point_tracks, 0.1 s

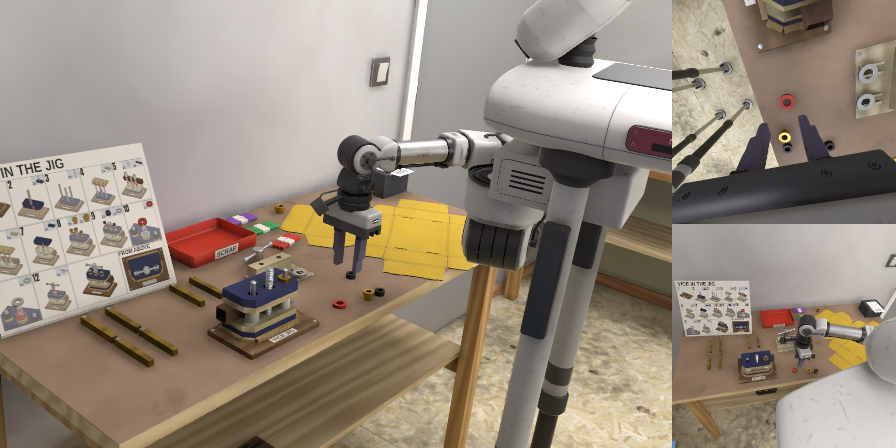R 24 76 1508, -9 93 37, -76 -30 58, 38. Base. Camera 1547, 9 -93 -37
0: (352.6, 205.2, 1.463)
1: (358.1, 266.0, 1.491)
2: (335.8, 256.3, 1.524)
base: (0.000, 0.000, 0.000)

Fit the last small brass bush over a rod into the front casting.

0: (368.4, 212.2, 1.497)
1: (373.9, 271.5, 1.525)
2: (351.7, 262.1, 1.558)
